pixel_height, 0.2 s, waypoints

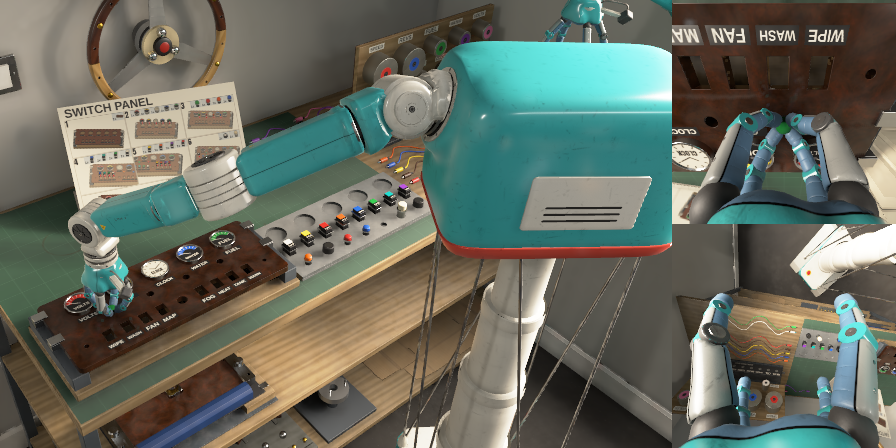R 541 637 1439, 0 100 0, -100 0 -9, 126, tips 0 -73 123, 72 0 123, 0 72 123, -72 0 123. L -383 1031 1015, 0 100 1, -8 1 -100, 9, tips 0 12 122, 12 0 122, 0 -11 122, -11 0 122. Base. Camera 1111, 4 62 79, 100 -6 0

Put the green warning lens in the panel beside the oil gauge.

R568052474500500500500 L111312065500500499491t500478484i469500476m500531475r530500476 B500500500
